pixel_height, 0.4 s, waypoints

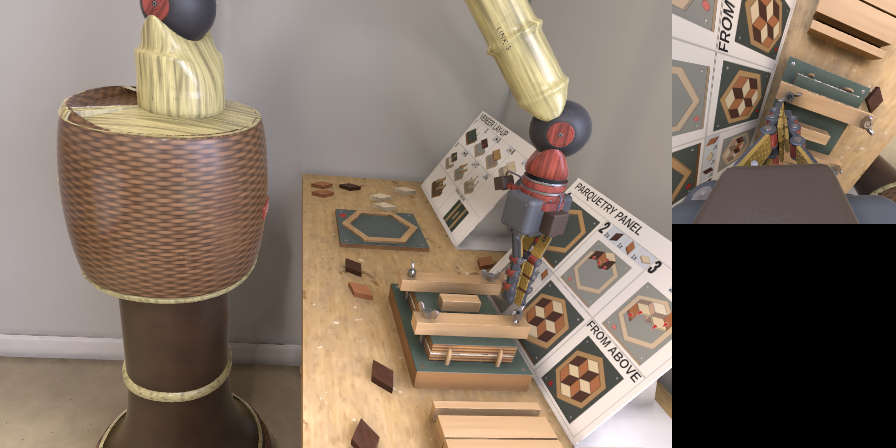R 340 426 686, 1 100 -1, -90 0 -43, 0. Base. Camera 556, 4 43 90, 100 -10 0

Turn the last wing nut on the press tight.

R539308130499500496501 B500499500
